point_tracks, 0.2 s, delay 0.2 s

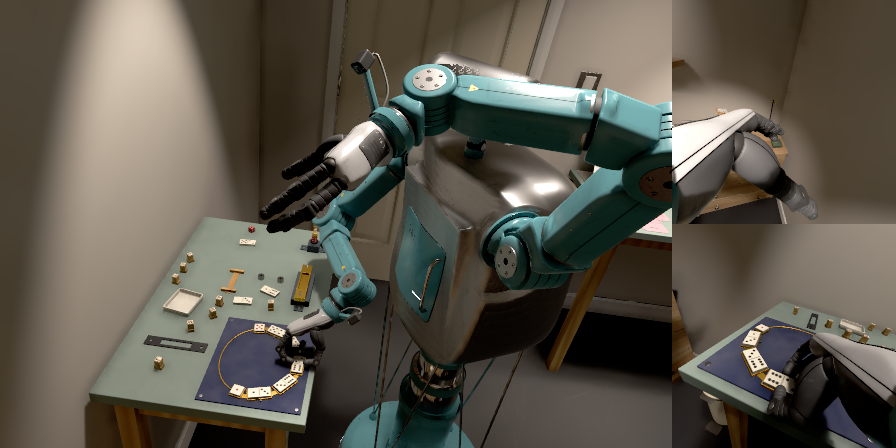R -87 321 1098, -16 99 4, -99 -16 1, 10, tips 17 29 107, 18 63 108, 7 44 67. L -64 -38 584, -86 40 31, 8 -50 86, 96, tips 15 12 123, 21 -106 124, 4 -106 125. Base. Camera 863, 9 -85 -52
0: (305.0, 313.3, 1.094)
1: (303.0, 366.5, 1.098)
2: (289.9, 364.3, 1.098)
3: (0.017, 0.029, 0.107)
4: (0.018, 0.063, 0.108)
5: (0.007, 0.044, 0.067)
10: (369.7, 146.1, 0.546)
11: (289.2, 171.9, 0.634)
12: (272.2, 214.8, 0.533)
13: (0.015, 0.012, 0.123)
14: (0.021, -0.106, 0.124)
15: (0.004, -0.106, 0.125)
base: (0.000, 0.000, 0.000)

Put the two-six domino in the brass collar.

0: (305.1, 312.9, 1.093)
1: (303.8, 366.2, 1.097)
2: (289.3, 363.8, 1.098)
3: (0.016, 0.026, 0.108)
4: (0.018, 0.066, 0.108)
5: (0.007, 0.044, 0.068)
10: (369.6, 146.1, 0.546)
11: (289.1, 171.9, 0.634)
12: (272.1, 214.8, 0.533)
